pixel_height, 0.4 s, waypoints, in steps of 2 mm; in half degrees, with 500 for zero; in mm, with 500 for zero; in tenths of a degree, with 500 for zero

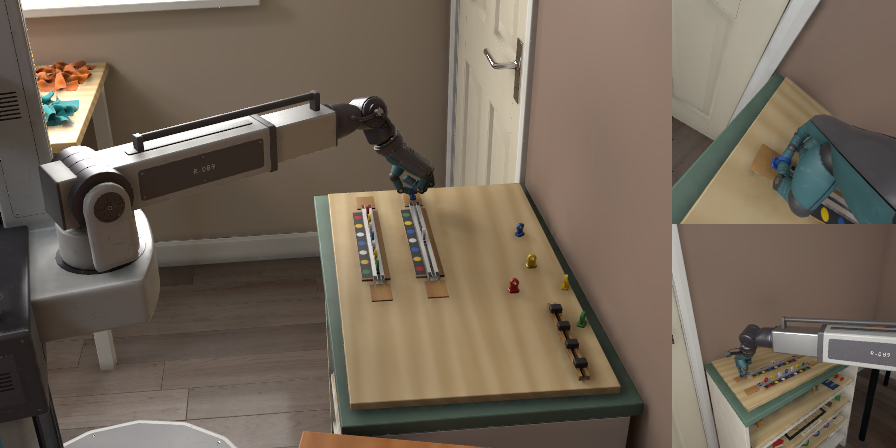R 137 979 1816, -7 100 1, 100 7 -2, 0, tips 17 41 104, 20 54 103, 7 32 68, -8 28 63, -17 31 55. Base. Camera 1793, -2 50 87, 100 3 0

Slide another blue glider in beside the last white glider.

R412195407500499500500t502514490i503485488m500500500r500500499l500500500 B500500500
